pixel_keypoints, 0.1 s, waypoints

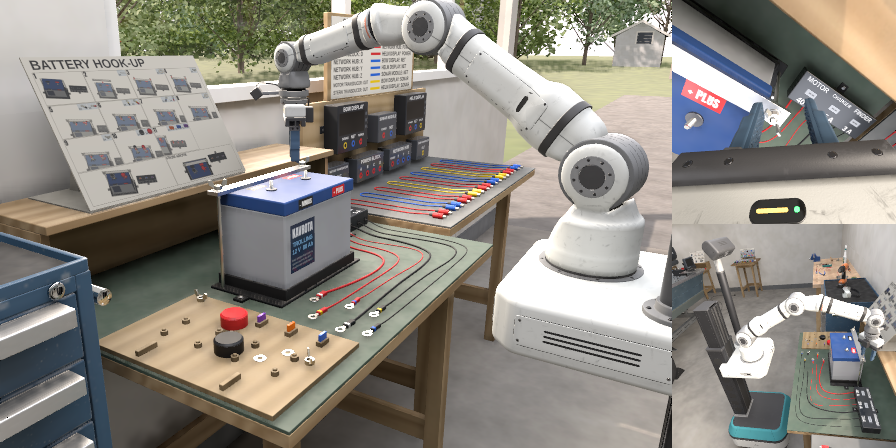R -100 -167 1379, -1 96 29, -13 -29 95, 45. Base. Camera 487, 1 -96 -30

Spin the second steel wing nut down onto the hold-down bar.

R458321499460399501458393497 B500500500
